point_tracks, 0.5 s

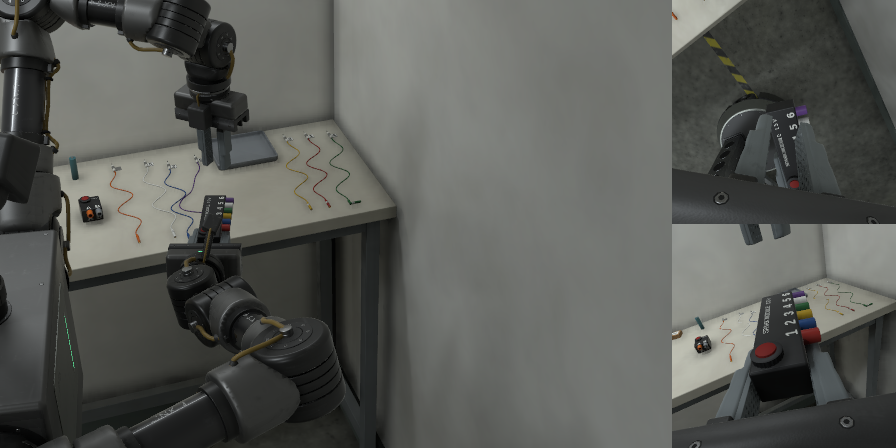R -201 21 1767, 0 -41 91, 100 -1 0, 36. L -196 -106 1796, 2 83 56, 90 23 -38, 22. Camera 1175, -1 -83 -55
0: (202.0, 269.0, 1.657)
1: (193.1, 236.0, 1.767)
2: (227.6, 235.8, 1.767)
10: (209.1, 92.1, 1.729)
11: (226.3, 160.8, 1.788)
12: (204.2, 155.3, 1.804)

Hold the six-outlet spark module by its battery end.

0: (234.9, 273.5, 1.645)
1: (215.3, 243.7, 1.750)
2: (227.7, 241.7, 1.754)
10: (209.4, 74.8, 1.825)
11: (217.0, 142.0, 1.880)
12: (212.8, 132.5, 1.907)
